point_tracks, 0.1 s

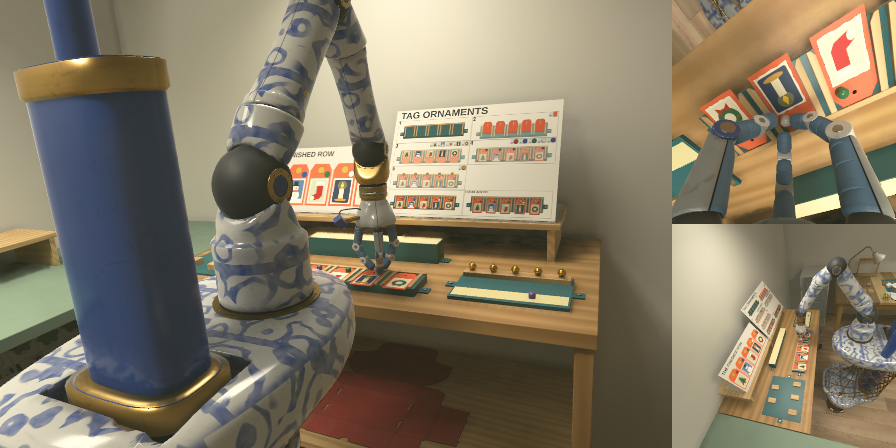R 93 89 1083, 9 97 24, -4 -24 97, 18, tips 0 -17 146, 14 9 146, -14 9 146. Base. Camera 1248, -9 -97 -24
0: (373.6, 210.4, 1.053)
1: (378.4, 266.3, 1.064)
2: (376.2, 260.8, 1.101)
3: (0.000, -0.017, 0.146)
4: (0.014, 0.009, 0.146)
5: (-0.014, 0.009, 0.146)
base: (0.000, 0.000, 0.000)

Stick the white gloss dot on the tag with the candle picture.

0: (373.5, 210.4, 1.054)
1: (378.2, 265.9, 1.067)
2: (376.3, 261.2, 1.098)
3: (0.000, -0.013, 0.146)
4: (0.011, 0.007, 0.146)
5: (-0.011, 0.007, 0.146)
